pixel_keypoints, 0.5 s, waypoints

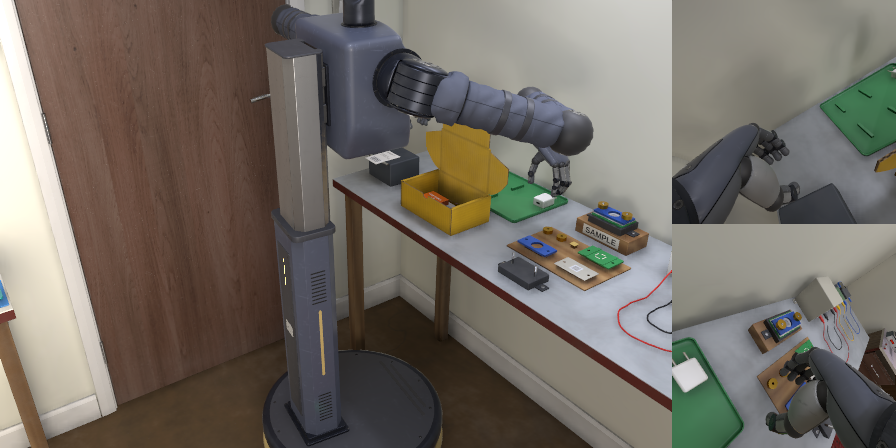R 540 -102 1777, -18 84 51, 79 43 -44, 56, tips 15 12 124, 21 82 125, 4 82 125, -12 83 122, -27 85 109. L 249 -309 2101, 11 92 37, -84 29 -46, 40, tips 15 -19 124, 21 -75 125, 4 -75 125, -12 -75 122, -27 -77 109. Base. Camera 911, -4 -88 -48

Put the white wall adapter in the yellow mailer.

R709378573698429577718442566t500500500i500500500m500500500r500500500 L577290500571353499588345501t500500500i500500500m500500500r500500500l500500500
